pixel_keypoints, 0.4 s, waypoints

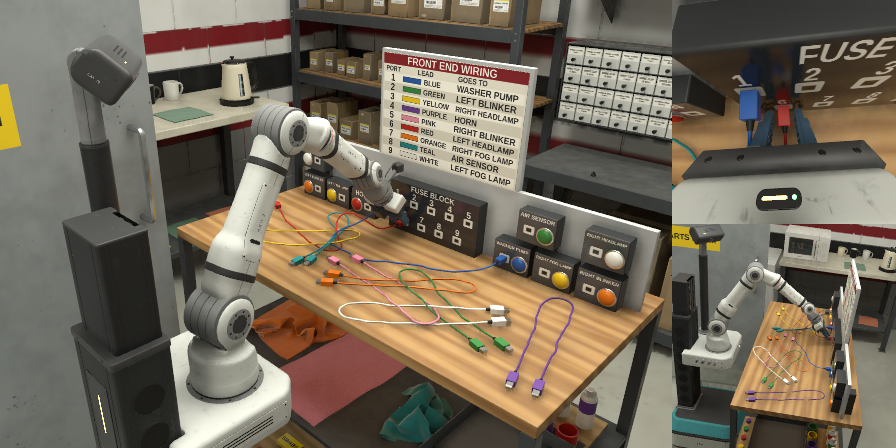R 182 -15 1737, 46 49 74, 71 30 -64, 29. Base. Camera 748, 0 -91 -41

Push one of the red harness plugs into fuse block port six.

R532445459542474463556482464 B500500500
